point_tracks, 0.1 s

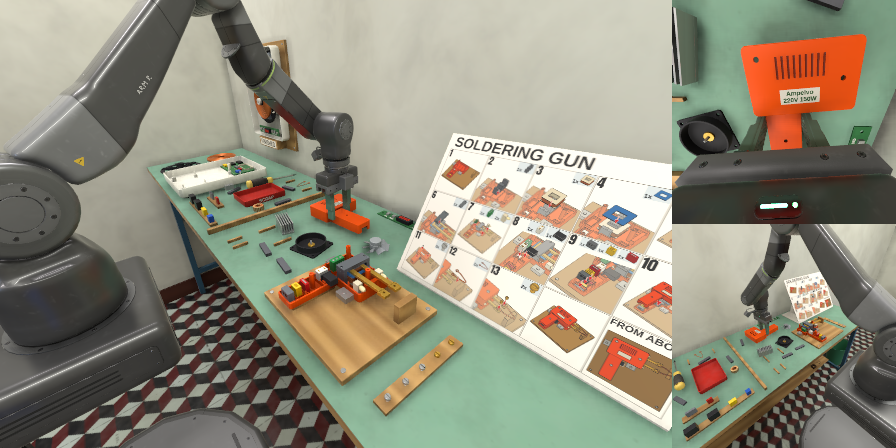R 9 -34 845, 5 88 47, 73 -35 59, 45. Base. Camera 402, -5 -88 -47
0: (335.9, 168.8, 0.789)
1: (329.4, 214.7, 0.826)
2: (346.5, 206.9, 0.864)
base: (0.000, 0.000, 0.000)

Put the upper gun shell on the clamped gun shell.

0: (335.4, 159.4, 0.778)
1: (330.2, 205.7, 0.818)
2: (345.0, 199.4, 0.851)
